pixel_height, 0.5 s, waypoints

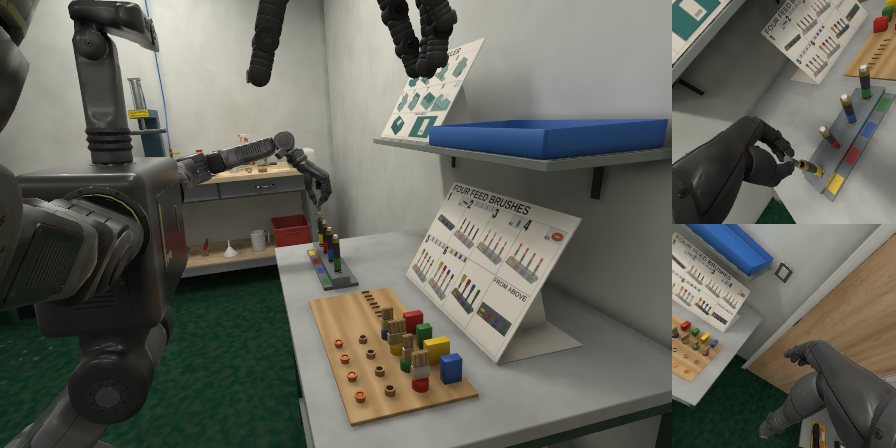R 7 -36 287, 1 100 0, 98 -1 21, 96, tips 15 -12 123, 21 106 124, 4 106 125, -13 107 122, -28 104 102. L -77 268 1215, 0 100 0, -98 0 21, 4, tips 15 -37 124, 24 -55 126, 6 -56 125, -10 -41 61, -22 -40 55. Base. Camera 462, -2 28 96, 100 7 0

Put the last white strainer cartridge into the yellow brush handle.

R341063498 L318205177496500499496t501494498i499504499m500502499r500501500l500500500 B500500500
